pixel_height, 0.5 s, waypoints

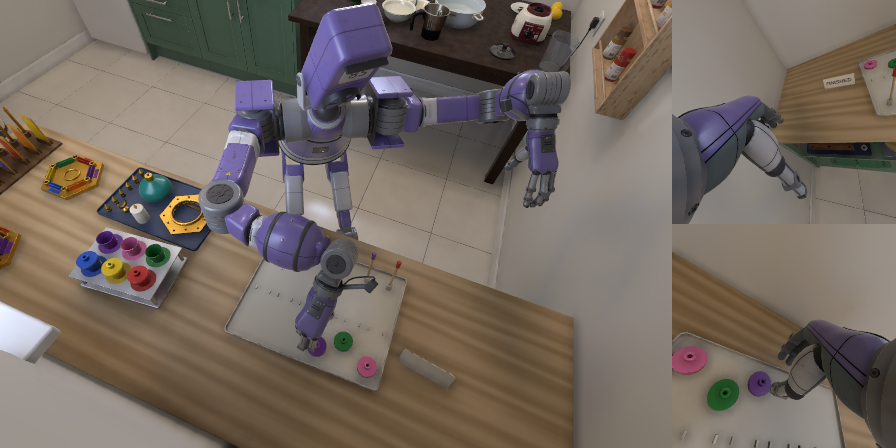R 0 838 256, 0 100 0, -52 0 -86, 38, tips 15 20 125, 24 73 125, 6 73 125, -10 41 66. L 486 644 573, 0 100 0, -15 0 99, 96, tips 15 12 123, 21 -106 124, 4 -106 125, -13 -107 122. Base. Camera 944, 4 83 56, 100 -5 0

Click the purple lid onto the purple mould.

R317336086500500500499t500502500i500499500m500499500r500500500 L518183300 B500500500
